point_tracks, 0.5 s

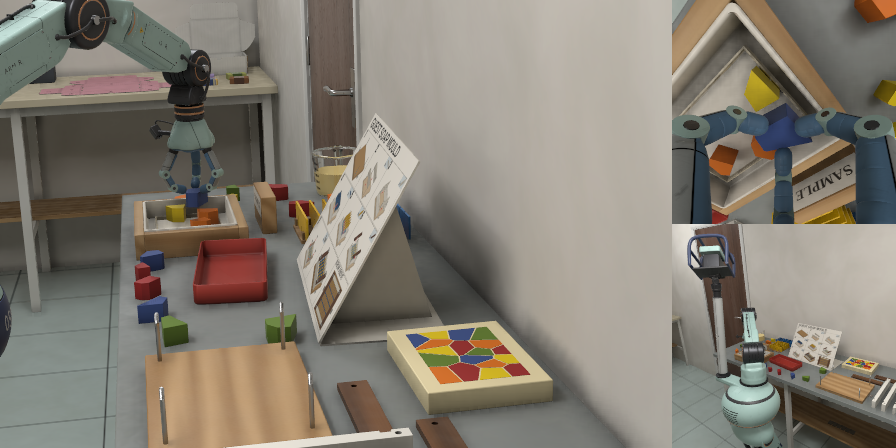R -287 -67 2242, 2 96 29, 87 -16 47, 30, tips 0 -25 133, 18 9 133, -21 12 133. Base. Camera 586, -3 -96 -26
0: (189.7, 132.0, 2.207)
1: (181.9, 191.9, 2.230)
2: (204.8, 188.2, 2.253)
3: (0.000, -0.025, 0.133)
4: (0.018, 0.009, 0.133)
5: (-0.021, 0.012, 0.133)
base: (0.000, 0.000, 0.000)

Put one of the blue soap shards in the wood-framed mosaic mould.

0: (188.8, 141.7, 2.208)
1: (184.6, 200.9, 2.235)
2: (200.9, 198.1, 2.251)
3: (0.000, -0.020, 0.131)
4: (0.016, 0.009, 0.132)
5: (-0.015, 0.005, 0.128)
